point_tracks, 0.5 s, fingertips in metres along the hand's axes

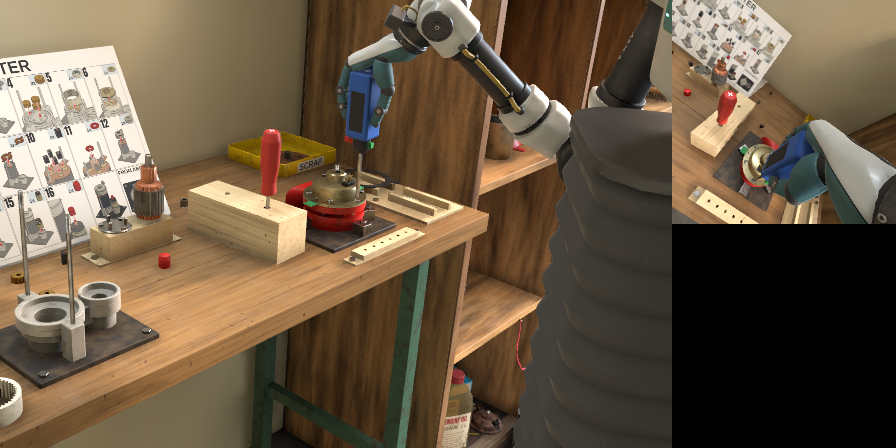R 44 -173 1340, -11 93 35, -81 -29 52, 36, tips 17 24 124, 21 74 125, 4 75 125, -13 72 121, -28 72 109. Base. Camera 557, 7 -92 -38
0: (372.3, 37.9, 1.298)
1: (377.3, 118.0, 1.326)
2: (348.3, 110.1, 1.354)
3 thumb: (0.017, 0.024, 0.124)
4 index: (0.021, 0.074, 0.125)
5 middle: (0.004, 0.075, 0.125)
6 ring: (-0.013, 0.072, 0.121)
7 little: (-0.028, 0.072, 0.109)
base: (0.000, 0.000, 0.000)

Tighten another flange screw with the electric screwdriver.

0: (371.5, 42.5, 1.301)
1: (373.3, 121.3, 1.332)
2: (352.0, 115.7, 1.353)
3 thumb: (0.019, 0.058, 0.111)
4 index: (0.021, 0.057, 0.121)
5 middle: (0.004, 0.065, 0.122)
6 ring: (-0.012, 0.067, 0.120)
